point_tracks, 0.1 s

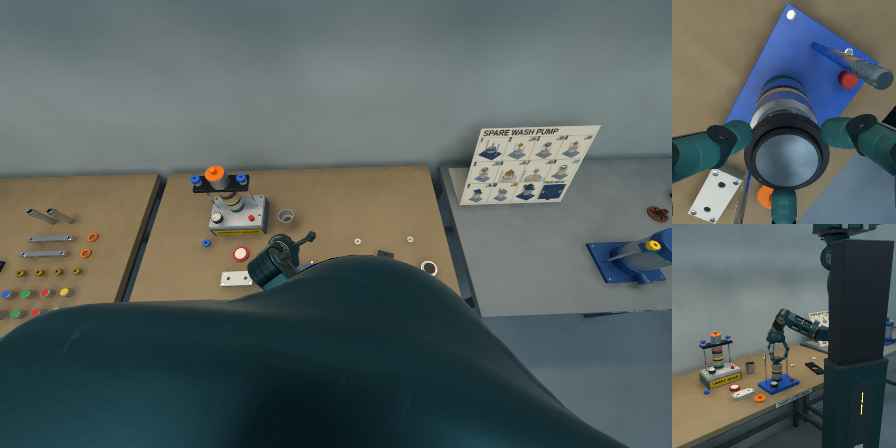R -141 131 756, 0 45 89, 4 89 -45, 53, tips 0 -33 152, 31 18 152, -31 18 152. Base. Camera 892, 0 -45 -89
0: (280.0, 252.7, 0.649)
1: (288.4, 254.9, 0.772)
2: (287.5, 278.5, 0.740)
3: (0.000, -0.033, 0.152)
4: (0.031, 0.018, 0.152)
5: (-0.031, 0.018, 0.152)
base: (0.000, 0.000, 0.000)

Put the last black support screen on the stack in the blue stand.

0: (280.7, 253.0, 0.657)
1: (288.8, 257.4, 0.777)
2: (288.1, 276.0, 0.751)
3: (0.000, -0.028, 0.151)
4: (0.026, 0.015, 0.151)
5: (-0.025, 0.015, 0.151)
